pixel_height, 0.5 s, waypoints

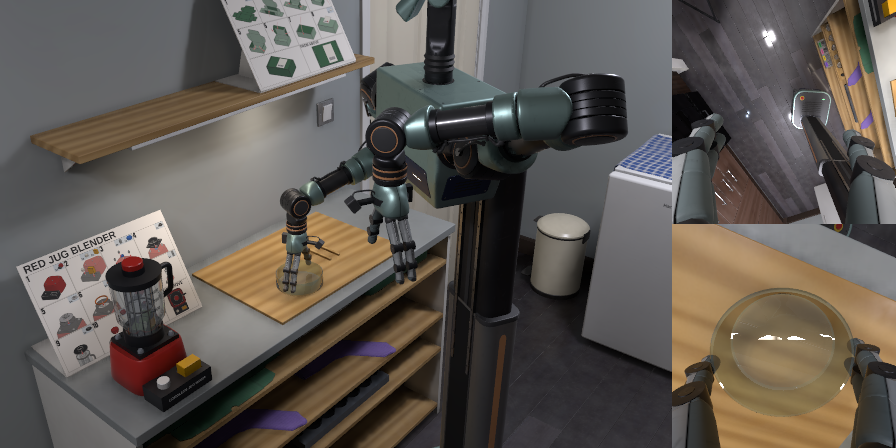R -129 1113 1819, 0 100 0, -32 0 -95, 126, tips 0 -79 143, 12 76 145, -12 75 146. L 84 652 1130, 0 100 0, -35 0 94, 126, tips 0 75 145, 12 -74 147, -12 -74 147. Base. Camera 1158, -1 46 89, 100 2 0

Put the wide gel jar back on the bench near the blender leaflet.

R298270058500500501495t500518506i500487504m500486505 L387254506 B500500500
